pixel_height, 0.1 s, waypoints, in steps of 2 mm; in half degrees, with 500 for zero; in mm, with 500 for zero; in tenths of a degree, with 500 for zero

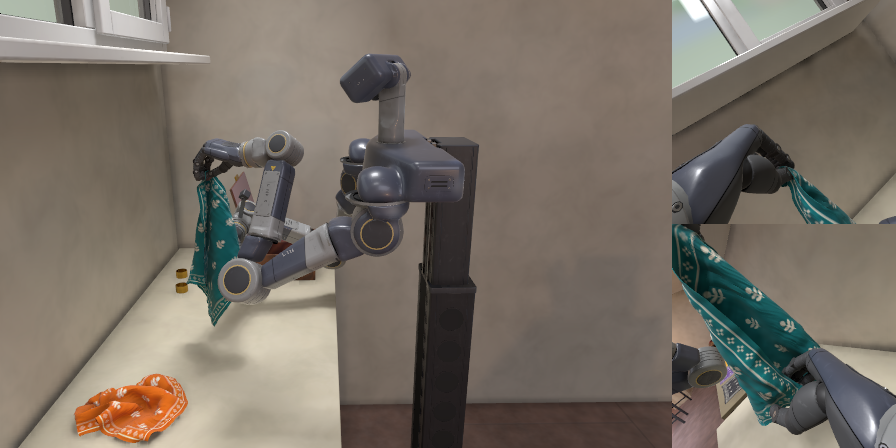R -274 486 1261, 45 38 -81, -87 -3 -49, 30, tips 15 24 124, 21 69 126, 4 70 125, -12 70 122, -28 72 109. L -314 249 1225, -61 74 28, 71 67 -22, 0, tips 15 -42 125, 22 -52 126, 6 -47 124, -12 -47 122, -28 -49 109. Base. Camera 1542, 0 29 96, 100 0 0

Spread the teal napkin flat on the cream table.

R230260528500500500499t500500500i500500500m500500500r500500500l499499500 L205173647t506459476i497526487m499511494r500500500l500499500 B499500500
